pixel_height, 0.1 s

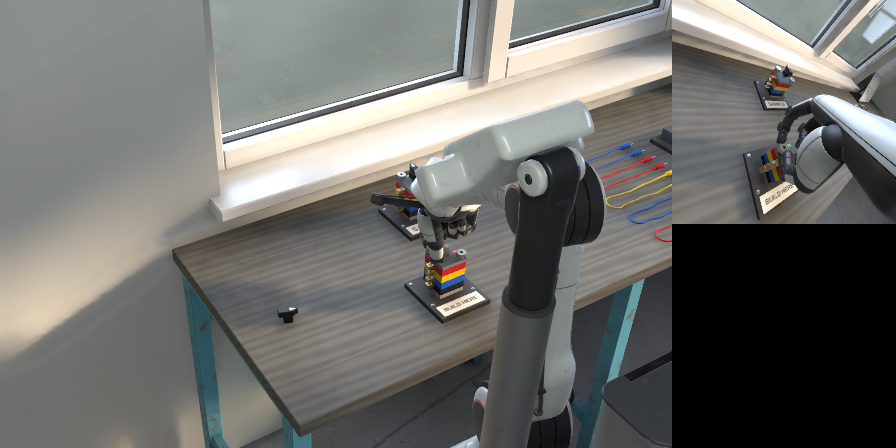R 194 1033 1331, 2 100 4, 23 -5 97, 0, tips 14 53 154, 36 78 157, 9 64 98, -14 59 88, -30 58 79. Base. Camera 1128, 0 59 81, 100 0 0

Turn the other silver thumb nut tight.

R433251094500500500501t510506496i494493495m500500500r500500500l500500500 B500500500
